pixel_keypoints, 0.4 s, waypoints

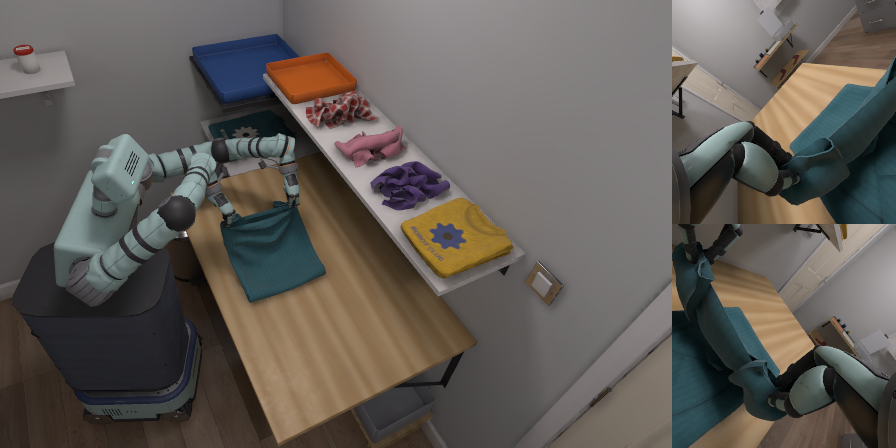R -352 -3 1547, -7 69 72, 68 56 -47, 0, tips 13 28 105, 18 41 105, 3 38 105. L -153 -65 1624, -7 69 72, -46 -66 59, 0, tips 12 -27 104, 18 -38 104, 3 -39 106. Base. Camera 1330, 7 -69 -72

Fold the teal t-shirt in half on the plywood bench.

R389456501390492502395499499t503530485i497481489m501490494 L455430501454467501456472501t504470487i496518490m502511494
